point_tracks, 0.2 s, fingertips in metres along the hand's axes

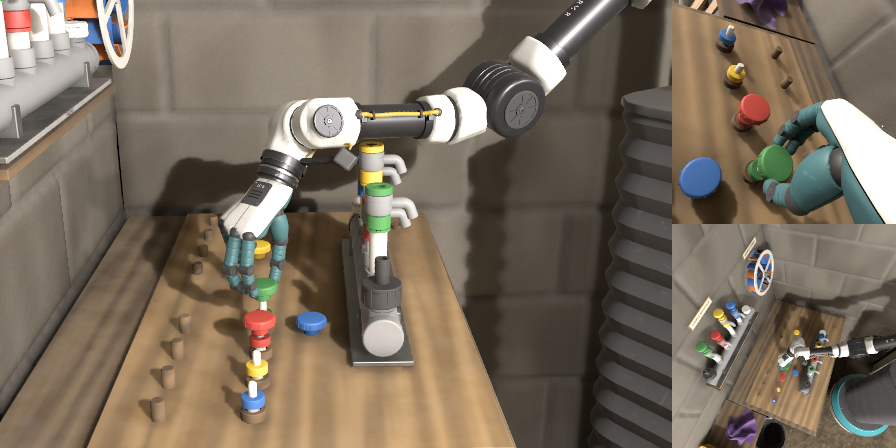R -104 79 1180, 2 94 33, -63 26 -73, 35, tips 15 21 124, 24 71 126, 6 70 125, -10 43 56, -22 41 51. Base. Camera 552, 0 -94 -33
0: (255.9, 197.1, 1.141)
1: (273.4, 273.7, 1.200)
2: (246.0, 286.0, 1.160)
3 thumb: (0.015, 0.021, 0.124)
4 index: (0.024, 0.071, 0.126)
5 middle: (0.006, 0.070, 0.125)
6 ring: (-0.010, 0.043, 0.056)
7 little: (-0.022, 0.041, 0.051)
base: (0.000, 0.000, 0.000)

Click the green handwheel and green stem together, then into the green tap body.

0: (255.6, 200.9, 1.142)
1: (269.5, 278.9, 1.196)
2: (249.5, 287.9, 1.167)
3 thumb: (0.017, 0.038, 0.120)
4 index: (0.023, 0.061, 0.123)
5 middle: (0.006, 0.062, 0.123)
6 ring: (-0.010, 0.042, 0.056)
7 little: (-0.021, 0.041, 0.051)
